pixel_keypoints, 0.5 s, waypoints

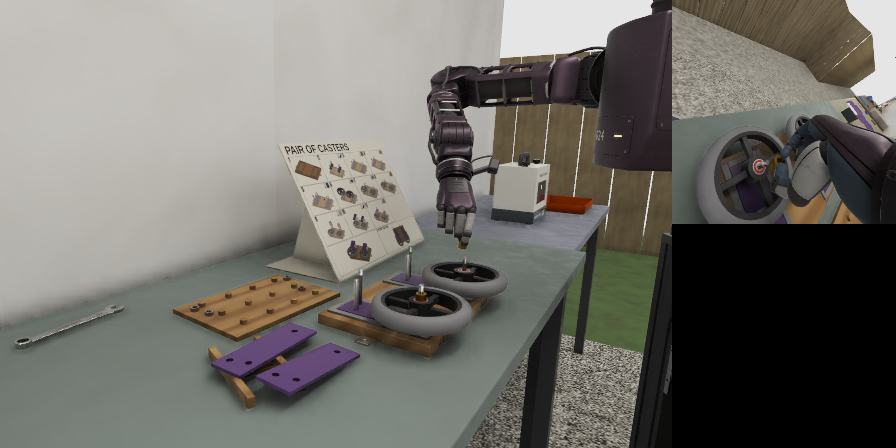R 219 36 810, -1 98 21, -11 21 -97, 4, tips 14 27 90, 15 49 93, 6 37 54, -8 35 49, -18 35 44. Base. Camera 307, 1 -98 -21

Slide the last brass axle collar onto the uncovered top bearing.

R631428496625529493628533499t500504498i500495498m500500500r500499501l500500500 B500500500
